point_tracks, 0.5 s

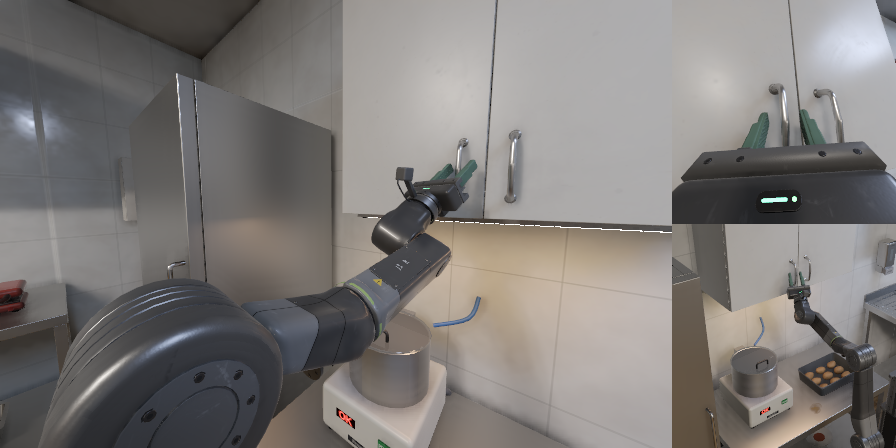R 271 -122 494, 70 -65 29, 45 8 -89, 44. Camera 1440, 0 -100 -10
0: (426.3, 201.4, 0.458)
1: (445.1, 169.4, 0.522)
2: (472.4, 165.4, 0.465)

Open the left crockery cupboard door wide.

0: (426.1, 201.7, 0.458)
1: (452.8, 168.5, 0.504)
2: (462.9, 167.1, 0.483)
